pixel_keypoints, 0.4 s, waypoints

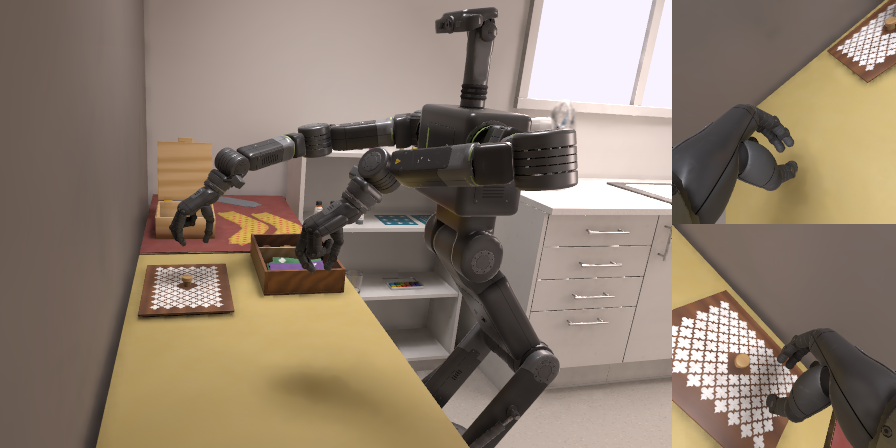R -372 40 1429, -7 96 28, -87 7 -49, 44, tips 15 17 124, 23 77 125, 6 76 125, -10 40 66, -21 39 60. L -33 80 1083, -8 96 27, 97 0 26, 18, tips 15 -30 124, 24 -63 125, 7 -64 125, -10 -40 66, -21 -39 60. Base. Camera 587, 7 -96 -28

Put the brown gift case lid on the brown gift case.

R357456496369521496345524496t500500500m500500500r500500500l500500500 L487475494490561494474562496t500500500i500500500m500500500r500500500l501500499 B517552500
